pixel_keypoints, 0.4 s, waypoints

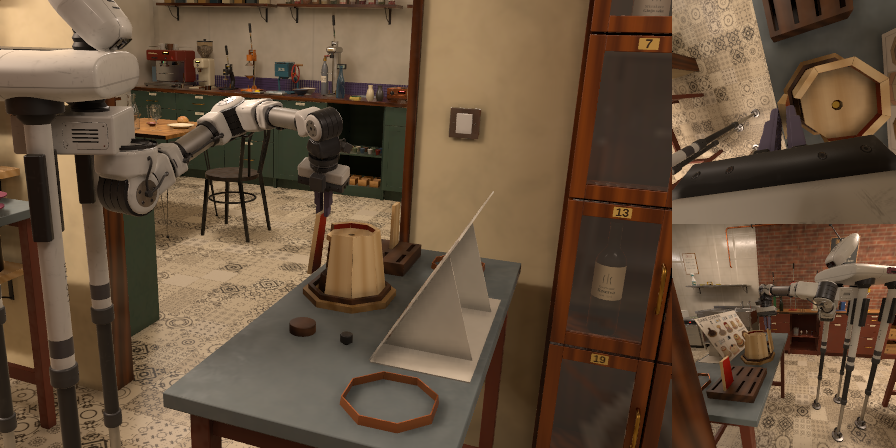R -30 -34 1519, -2 82 57, 92 24 -31, 9. Base. Camera 587, 3 -96 -27

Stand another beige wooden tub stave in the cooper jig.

R488414499484477498492481500 B500500500
